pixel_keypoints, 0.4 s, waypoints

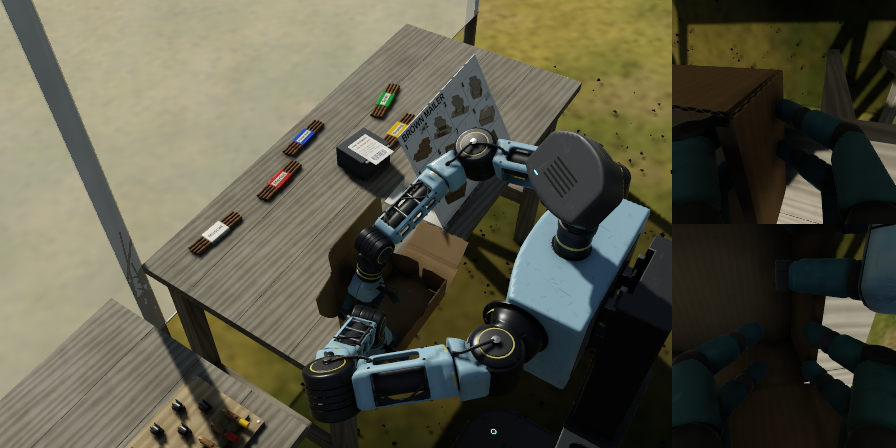R 59 212 1700, -11 75 66, -57 49 -66, 29, tips 18 -23 131, 19 22 129, -19 23 130, -19 -23 131. L 99 306 1693, 15 44 88, -57 77 -29, 4, tips 19 -1 127, 19 -20 129, -19 -20 129, -19 0 127. Base. Camera 1495, -6 -66 -75

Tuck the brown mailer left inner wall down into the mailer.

R531586506530627508517648506t500500500i500503503m500500500r500500500 L535672506539699506543691505t500487492i500523490m500522489r500481486 B500500500
